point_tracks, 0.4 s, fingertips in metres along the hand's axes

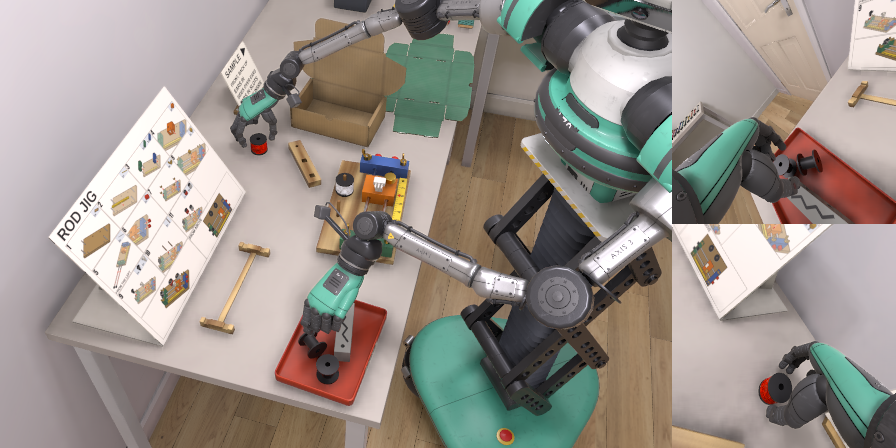R -200 -218 1690, 0 66 75, -97 18 -16, 56, tips 15 11 125, 24 83 125, 7 82 125, -10 40 66, -22 39 60. L -26 181 1247, -6 67 74, 65 -54 54, 28, tips 15 -17 125, 15 -77 125, 7 -44 74, -10 -41 66, -22 -39 60. Base. Camera 1157, 1 -67 -75
0: (252.0, 99.6, 1.600)
1: (271.2, 134.9, 1.696)
2: (241.5, 139.7, 1.684)
3 thumb: (0.015, 0.011, 0.125)
4 index: (0.024, 0.083, 0.125)
5 middle: (0.007, 0.082, 0.125)
6 ring: (-0.010, 0.040, 0.066)
7 little: (-0.022, 0.039, 0.060)
10: (324.2, 280.9, 1.158)
11: (329.4, 311.8, 1.260)
12: (312.3, 327.6, 1.234)
13 thumb: (0.015, -0.017, 0.125)
14 index: (0.015, -0.077, 0.125)
15 middle: (0.007, -0.044, 0.074)
16 ring: (-0.010, -0.041, 0.066)
17 little: (-0.022, -0.039, 0.060)
base: (0.000, 0.000, 0.000)

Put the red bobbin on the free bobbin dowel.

0: (252.4, 101.8, 1.604)
1: (270.9, 136.9, 1.701)
2: (242.0, 141.5, 1.689)
3 thumb: (0.015, 0.013, 0.125)
4 index: (0.024, 0.080, 0.125)
5 middle: (0.006, 0.080, 0.125)
7 little: (-0.021, 0.039, 0.060)
10: (324.5, 280.9, 1.158)
11: (329.7, 311.7, 1.260)
12: (312.6, 327.7, 1.233)
13 thumb: (0.015, -0.016, 0.124)
17 little: (-0.022, -0.039, 0.059)
